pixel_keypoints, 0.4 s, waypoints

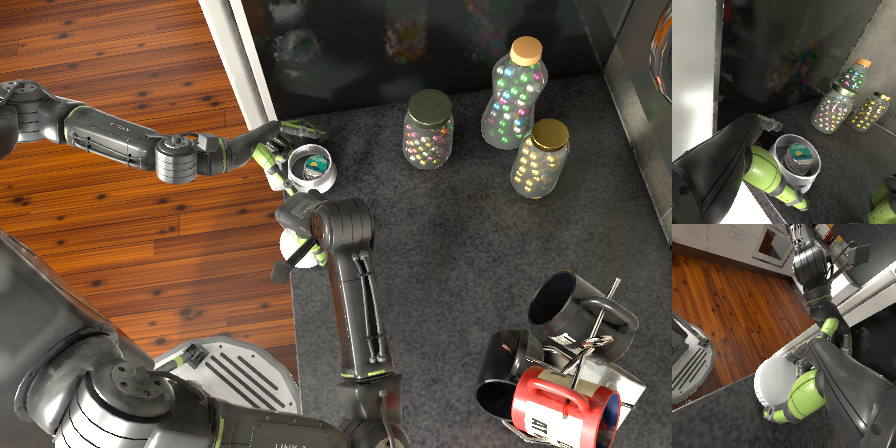R -52 29 1023, 10 44 89, -67 -63 38, 51, tips 16 3 125, 15 93 127, 7 45 63, -10 43 56, -22 42 51. L -51 -106 1082, 84 47 28, -39 87 -31, 96, tips 15 12 123, 24 -106 124, 6 -106 126, -10 -41 66, -21 -39 59. Camera 942, -9 -44 -90

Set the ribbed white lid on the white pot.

R456475501479541503457510497t502531497i501471500m500499500r500500500l501500500 L410359498458451499483372497t500494501i500506501m500505500r500500500l501501499
